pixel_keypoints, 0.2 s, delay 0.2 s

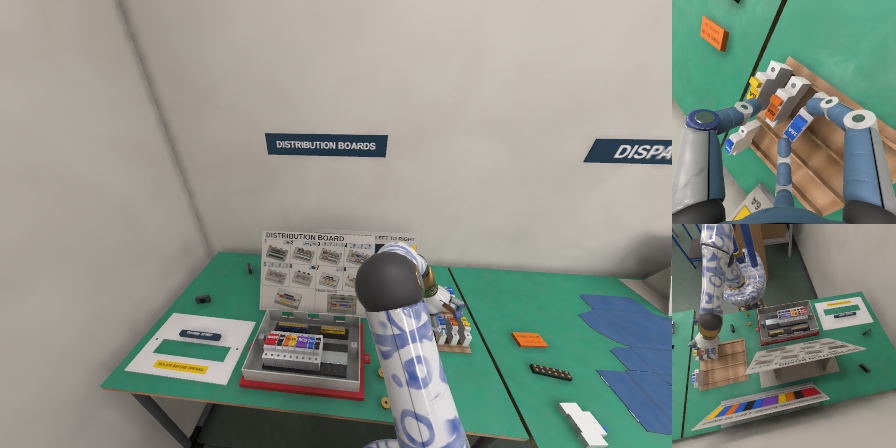R 351 302 720, 54 74 41, -84 43 34, 59, tips 0 -37 146, 33 19 147, -33 19 146. Base. Camera 721, 0 -86 -51

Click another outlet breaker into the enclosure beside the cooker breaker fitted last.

R594606502618636505597644499t500506500i495497500m506497500
